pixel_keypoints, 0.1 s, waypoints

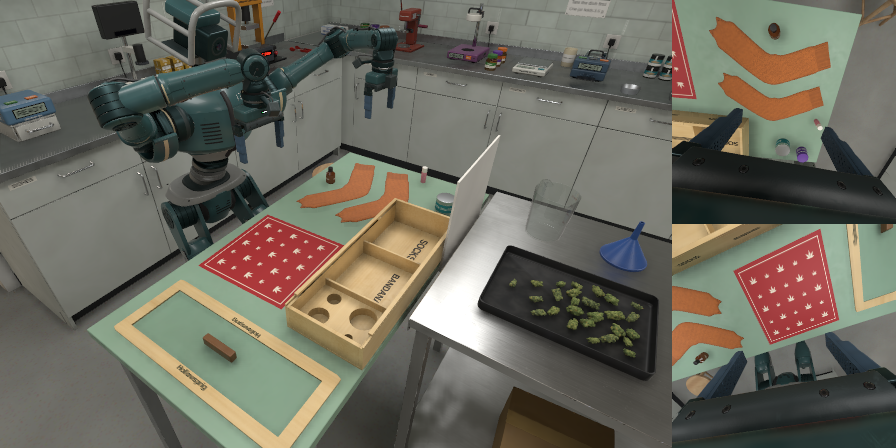R -188 -189 1020, 0 81 59, -66 45 -61, 110. L 140 -369 1285, 0 81 59, 65 -45 61, 110. Base. Camera 763, 0 -81 -59

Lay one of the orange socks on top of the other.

R421320500445376500406402500 L545271500 B546520528
